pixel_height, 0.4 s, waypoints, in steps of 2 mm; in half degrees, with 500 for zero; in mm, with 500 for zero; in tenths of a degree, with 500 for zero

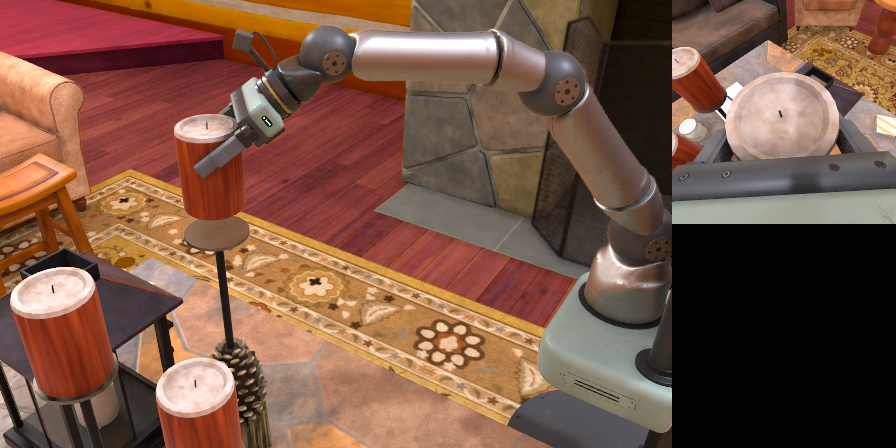R -190 392 841, -80 57 -18, -22 0 98, 92. Base. Camera 1464, 0 52 85, 100 0 0

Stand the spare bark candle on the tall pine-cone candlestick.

R204171521500500500490 B500500500
